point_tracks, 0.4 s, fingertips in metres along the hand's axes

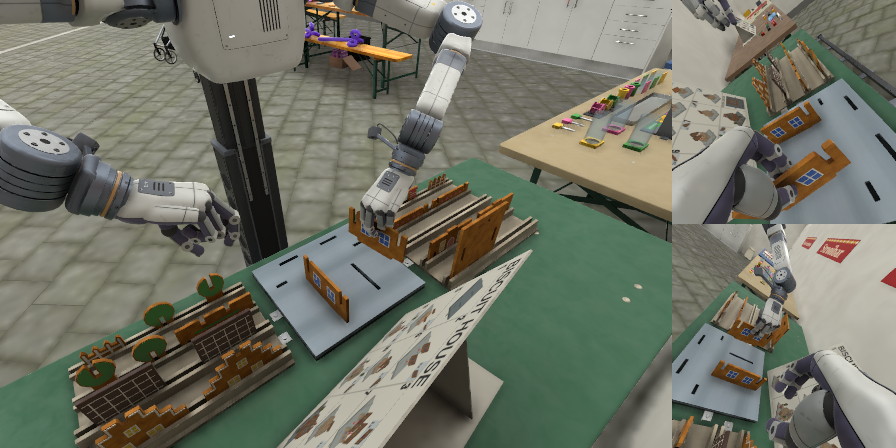R -187 26 528, 24 71 67, 90 -42 11, 31, tips 15 24 124, 23 70 126, 6 70 125, -10 40 67, -22 39 60. L 87 9 772, 2 77 63, 70 -46 54, 2, tips 15 -36 124, 24 -53 125, 5 -52 125, -10 -43 56, -22 -42 51. Base. Camera 618, -4 -78 -63
0: (166.0, 177.5, 0.448)
1: (194.7, 247.7, 0.525)
2: (226.6, 233.4, 0.531)
3 thumb: (0.015, 0.024, 0.124)
4 index: (0.023, 0.070, 0.126)
5 middle: (0.006, 0.070, 0.125)
6 ring: (-0.010, 0.040, 0.067)
7 little: (-0.022, 0.039, 0.060)
10: (377.7, 180.9, 0.696)
11: (377.6, 224.9, 0.778)
12: (371.3, 229.5, 0.766)
13 thumb: (0.015, -0.036, 0.124)
14 index: (0.024, -0.053, 0.125)
15 middle: (0.005, -0.052, 0.125)
16 ring: (-0.010, -0.043, 0.056)
17 little: (-0.022, -0.042, 0.051)
base: (0.000, 0.000, 0.000)

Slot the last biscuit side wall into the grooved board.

0: (165.8, 177.5, 0.448)
1: (194.5, 247.8, 0.525)
2: (226.6, 233.4, 0.531)
3 thumb: (0.015, 0.023, 0.125)
10: (366.4, 207.0, 0.691)
11: (367.9, 248.9, 0.772)
12: (360.7, 252.9, 0.763)
13 thumb: (0.015, -0.052, 0.118)
14 index: (0.022, -0.046, 0.122)
15 middle: (0.005, -0.043, 0.121)
17 little: (-0.021, -0.042, 0.051)
